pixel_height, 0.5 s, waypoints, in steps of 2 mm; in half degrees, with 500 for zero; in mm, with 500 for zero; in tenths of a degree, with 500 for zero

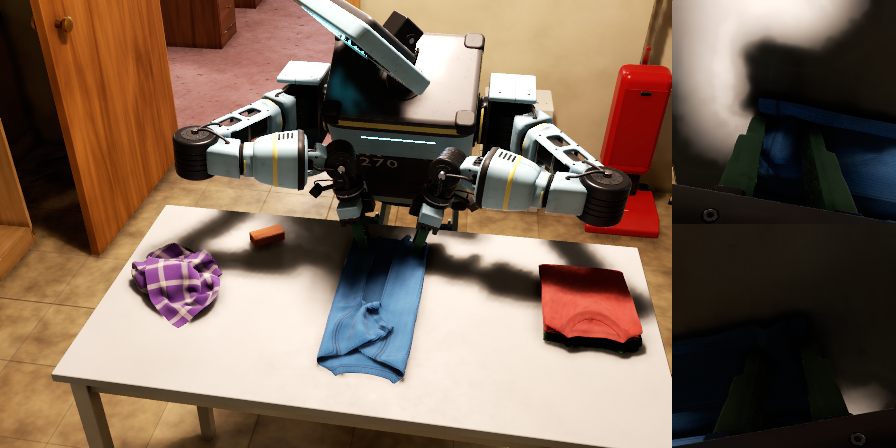R 53 975 1366, 25 97 -5, 20 0 98, 27. L 173 975 1346, -26 97 4, -18 -1 -98, 28. Base. Camera 1813, -1 56 83, 100 1 0

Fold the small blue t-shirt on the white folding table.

R363242417500501500491 L416246418500500500490 B500500500
